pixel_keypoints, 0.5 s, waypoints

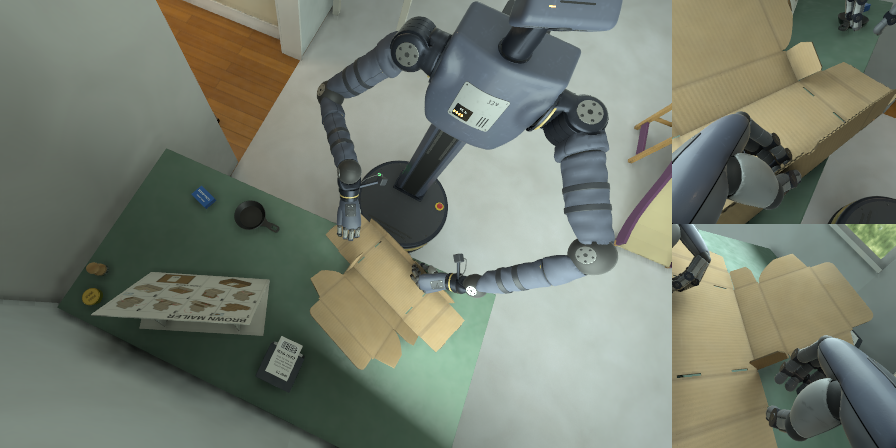R 57 18 1109, -1 41 91, 5 91 -41, 26, tips 15 27 125, 21 67 125, 4 67 126, -12 67 122, -28 70 109. L 291 155 1167, -19 -33 92, 92 -40 5, 0, tips 20 -38 123, 21 -51 124, 4 -48 123, -12 -45 119, -28 -49 109. Base. Camera 1981, 5 -28 -96

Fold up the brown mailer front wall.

R515522475512524479511539489t499500499i500499500m500501500r500501500l500499500 L593587516581561515576564515t500466482i498517491m501507496r500501500l500499501
